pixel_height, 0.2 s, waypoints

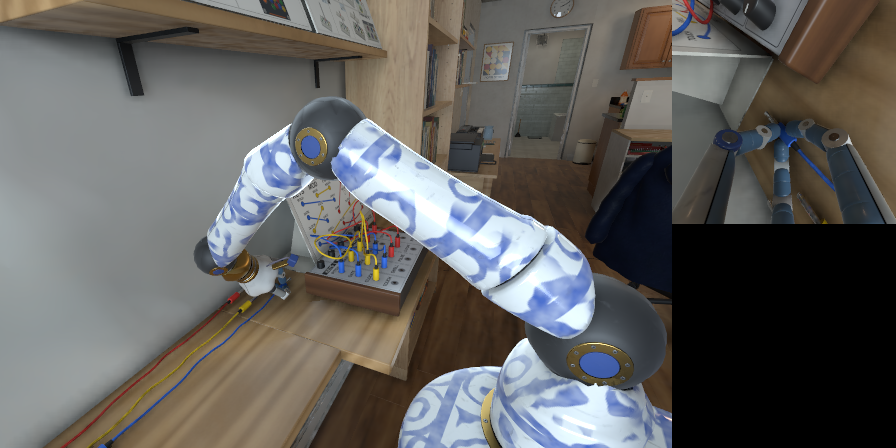R -156 445 675, 28 71 65, -28 70 -65, 11, tips 0 -14 146, 13 4 146, -13 4 146. Base. Camera 459, -2 39 92, 100 4 0

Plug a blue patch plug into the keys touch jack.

R279283020500500500489t500501499i495501499m505501499 B500500500
